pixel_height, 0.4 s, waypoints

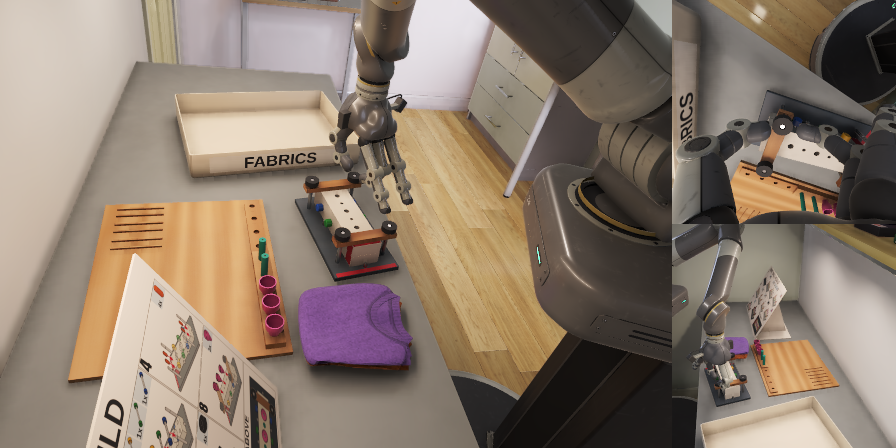R 109 504 793, 0 100 0, 61 0 -79, 31, tips 0 -28 158, 30 120 161, 0 26 160, -30 121 160. Camera 588, 9 62 78, 99 -14 0

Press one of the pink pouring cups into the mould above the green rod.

R354169100500497500499t500500500i500504496m500501501r500504497
